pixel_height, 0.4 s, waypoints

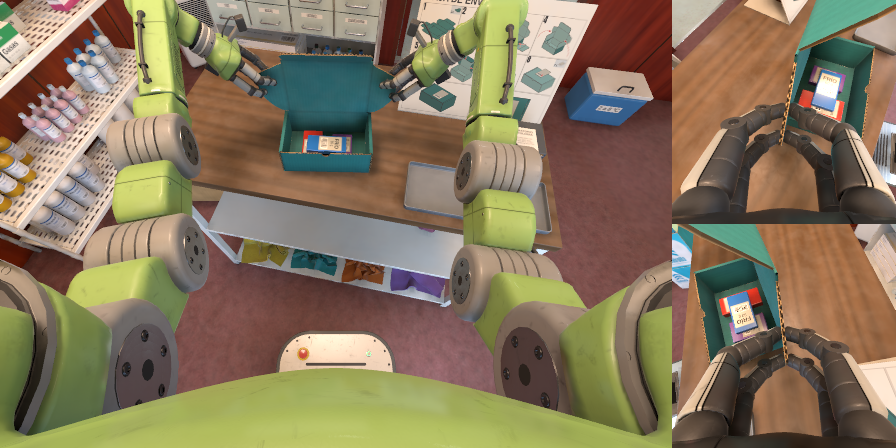R 133 473 616, -63 74 23, 36 1 93, 0, tips 18 -7 146, 18 5 145, -18 8 146, -18 -4 145. L -173 473 631, 63 75 18, 28 0 -96, 0, tips 19 10 145, 18 -3 145, -18 -7 146, -18 5 145. Base. Head 0 63. Camera 636, 0 89 45, 100 0 0

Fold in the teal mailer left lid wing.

R386090164500536500501t500518491i499482491m499476487r499516492 L267087165500463499500t500487494i500517490m500522488r500481490 B500500500
